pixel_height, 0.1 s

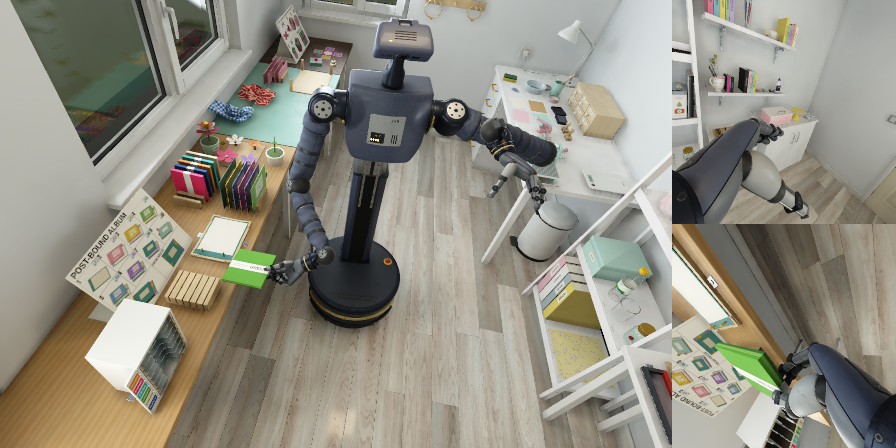R -165 1151 803, -95 -19 -26, -20 98 2, 10, tips 16 34 124, 24 60 125, 7 58 125, -10 42 56, -22 42 51. L 540 668 741, -27 58 -77, -87 20 46, 96, tips 15 12 123, 21 -106 124, 4 -106 125, -13 -107 122, -28 -104 102. Base. Camera 1263, 6 74 68, 100 -8 0

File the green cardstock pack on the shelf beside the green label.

R272276109502498503490t499516494i498491497m499493497r500500500l501499500 L513198596500500500500 B500500500
